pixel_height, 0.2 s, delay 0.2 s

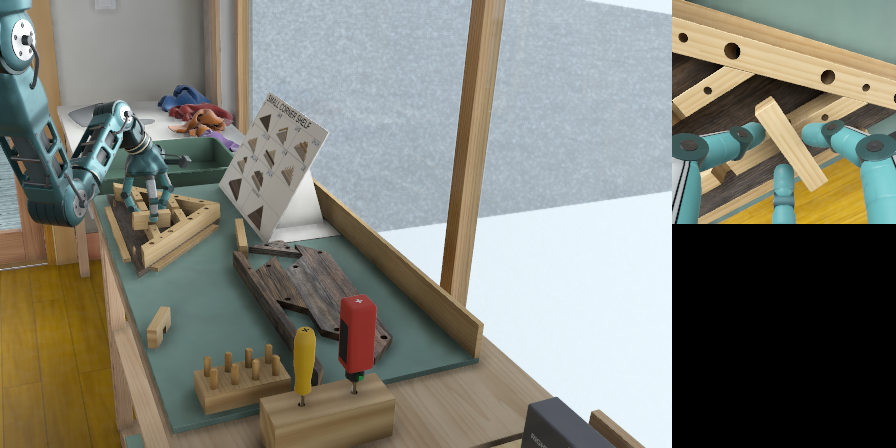R -397 639 1527, 7 99 -8, -59 -2 -80, 37, tips 0 -27 153, 23 13 152, -23 13 153. Base. Camera 725, 2 39 92, 100 -4 0

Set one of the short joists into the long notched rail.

R150203107500500500496t500504500i499499501m504498500 B500500500
